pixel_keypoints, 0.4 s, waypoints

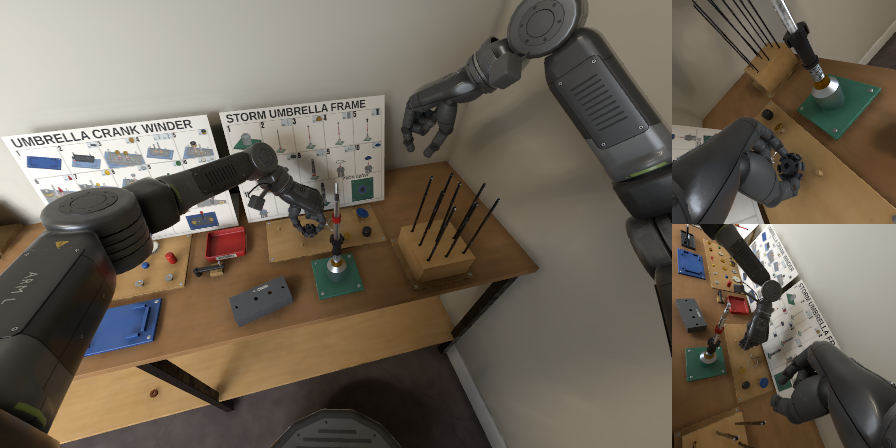R 153 -140 495, 0 67 75, -85 -39 35, 7, tips 15 31 125, 15 63 126, 6 43 74, -10 40 66, -22 39 60. L -69 10 723, 0 67 75, -100 -4 3, 20, tips 15 -22 124, 15 -69 125, 6 -44 64, -10 -41 57, -21 -41 52. Base. Head 1 44. Camera 593, 0 -67 -75

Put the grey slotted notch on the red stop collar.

R601280499t500500500i500500500m500500500r500500500l500500500 L471418368471480385481479387t501488498i501511498m500499499r499499499l500499499 B500500500 E499500
